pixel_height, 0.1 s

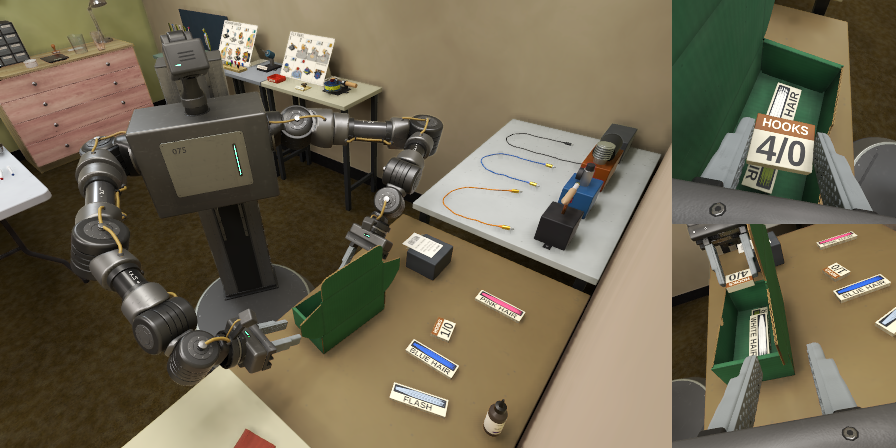R -139 692 509, 68 47 57, 64 0 -77, 40. L 0 739 719, -51 67 -54, -73 0 68, 50. Base. Camera 867, -3 62 78, 100 5 0

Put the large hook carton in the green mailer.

R287332175500500500500 L340285116500512500495 B500500500
